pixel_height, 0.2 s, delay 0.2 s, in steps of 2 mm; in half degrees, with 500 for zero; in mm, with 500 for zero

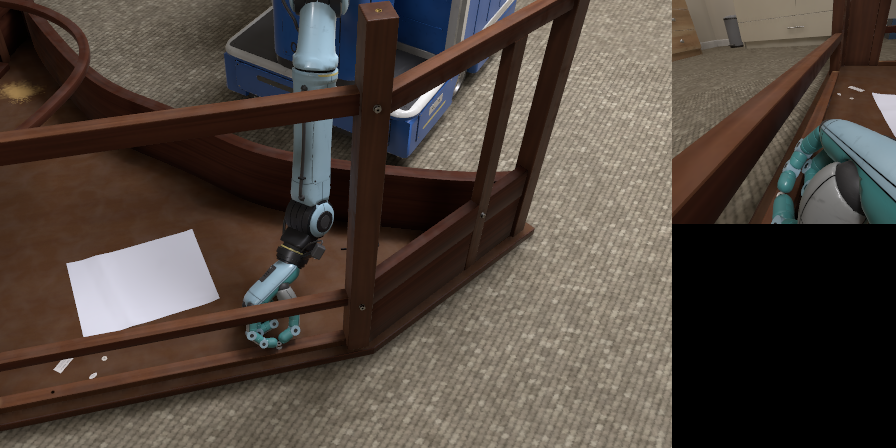R -85 1240 857, 23 78 -59, -93 1 -36, 0, tips 20 44 128, 24 65 130, 8 52 78, -12 49 70, -25 48 63. Camera 1287, 2 72 69, 100 -2 0

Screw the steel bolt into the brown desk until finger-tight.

R277345023501554501500t503512494i501491494m500501497r500501497l500501498
